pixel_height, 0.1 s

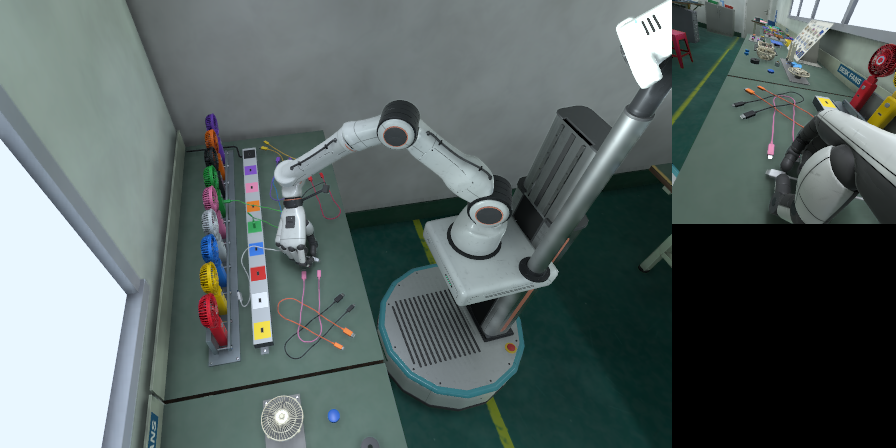R -89 1125 779, 31 94 -13, -25 -6 -97, 0, tips 25 51 154, 26 80 157, 9 62 99, -14 58 88, -30 57 80. Base. Camera 1137, -1 77 64, 100 1 0

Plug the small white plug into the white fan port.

R311257018500500500500t500501499i500499499m500500500r500500500l501500500 B500500500
